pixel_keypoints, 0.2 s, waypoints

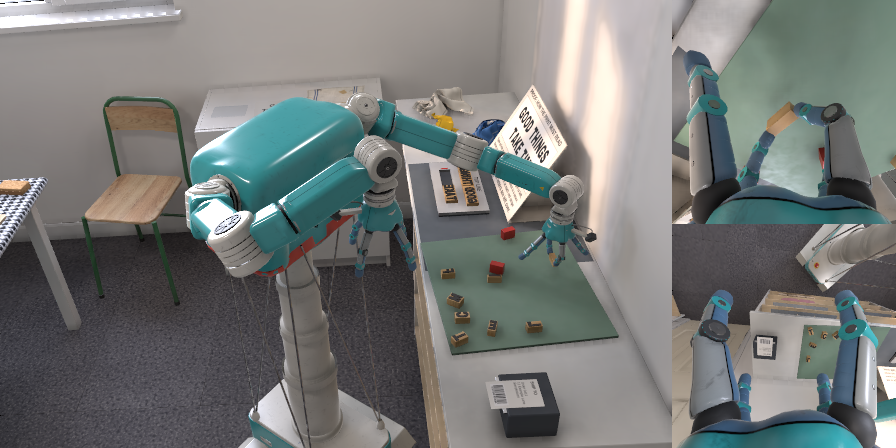R 91 56 1374, 7 81 59, 63 -49 60, 126, tips 0 -73 123, 72 0 123, 0 72 123, -72 0 123. L 598 90 1906, 2 81 58, 8 58 -81, 35, tips 0 24 124, 89 0 114, 0 -24 123, -90 0 114. Base. Camera 1288, -8 -81 -58

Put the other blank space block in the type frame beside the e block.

R542466500 L722493499717552502712539496t500497499i503500497m500504499r497500498 B500500500
